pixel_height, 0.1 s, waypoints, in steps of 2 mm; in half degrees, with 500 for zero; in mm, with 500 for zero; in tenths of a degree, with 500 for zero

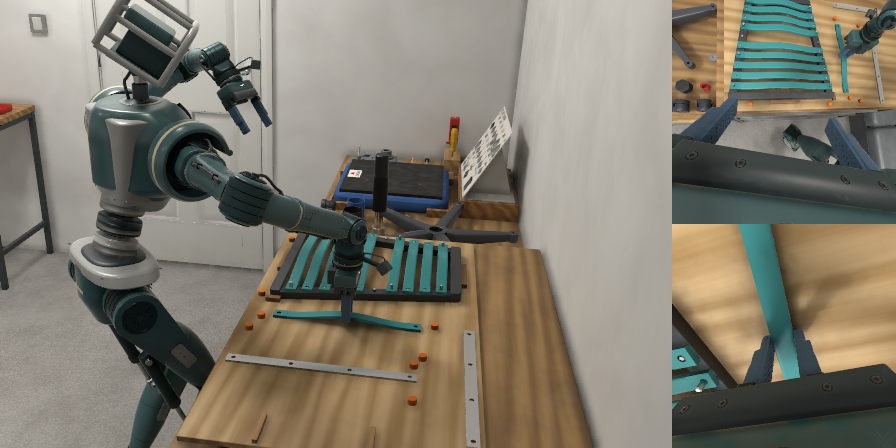R 47 805 1412, 0 100 0, -15 0 -99, 25. L -196 481 1819, 53 80 -28, -39 -7 -92, 110. Base. Camera 1641, 1 38 92, 100 -3 0

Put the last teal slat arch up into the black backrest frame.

R347299434500500500475 L255124580 B500500500
